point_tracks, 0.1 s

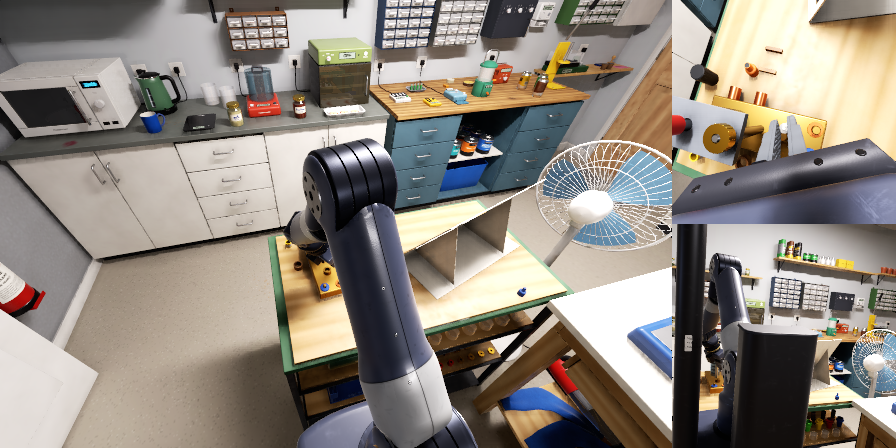R -7 105 847, 32 42 85, 73 47 -51, 12. Base. Camera 759, 0 -73 -68
0: (317.5, 243.9, 0.746)
1: (328.8, 255.1, 0.856)
2: (336.4, 260.7, 0.839)
base: (0.000, 0.000, 0.000)

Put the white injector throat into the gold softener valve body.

0: (311.6, 247.7, 0.753)
1: (324.5, 259.3, 0.860)
2: (329.3, 262.7, 0.850)
